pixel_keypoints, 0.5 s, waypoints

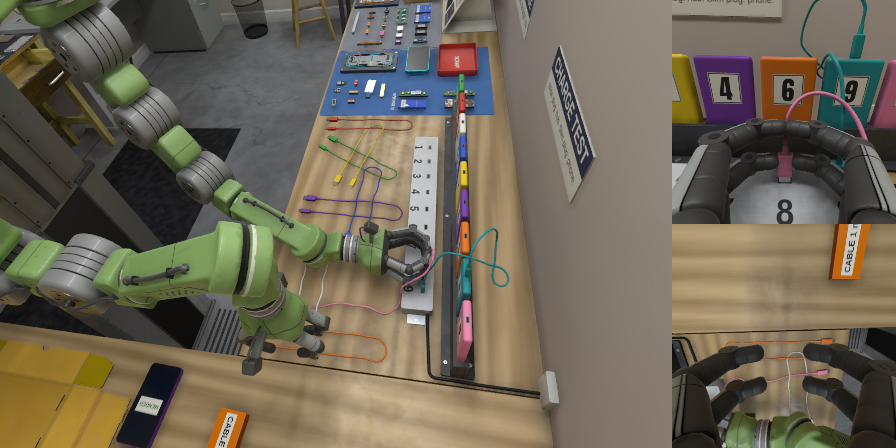R -74 192 630, 14 61 78, -97 -6 22, 35, tips 18 -26 131, 18 26 130, -18 26 130, -18 -26 130. L 195 66 789, 98 8 -18, -17 79 -58, 0, tips 18 7 131, 18 -4 132, -18 -12 130, -18 15 130. Base. Camera 756, -14 -61 -78

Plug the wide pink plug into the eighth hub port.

R435626500472677499437670501t500500500i500500501m500500500r500500500 L534546521591560523591547522t500477479i500532467m500531474r500468475 B500500500
